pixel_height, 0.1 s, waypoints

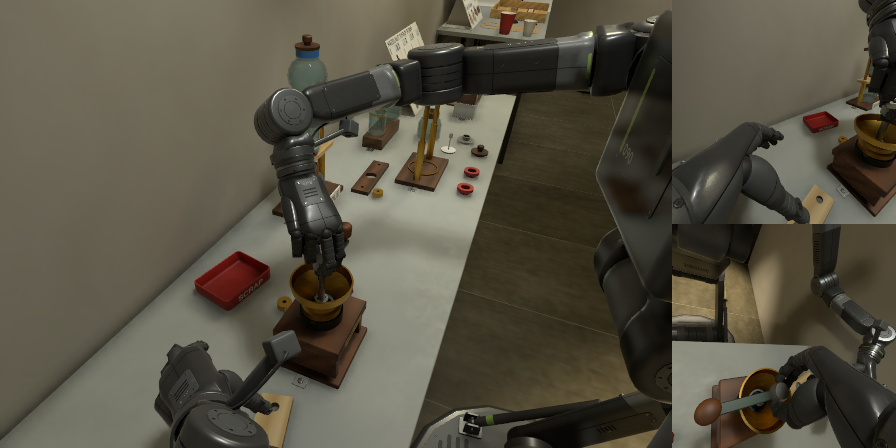R -11 440 518, 0 100 1, 44 1 -90, 23, tips 15 26 124, 24 64 125, 6 64 125, -10 40 66, -21 39 59. L -124 488 337, 20 82 53, 80 17 -57, 96, tips 15 12 123, 21 -106 124, 4 -106 125, -13 -107 122, -28 -104 102. Base. Camera 650, 1 58 81, 100 -2 0

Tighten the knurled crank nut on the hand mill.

R320258210499555500483t501514496i499495498m500491497r500500497l500500498 L229376162500500500500 B500500500
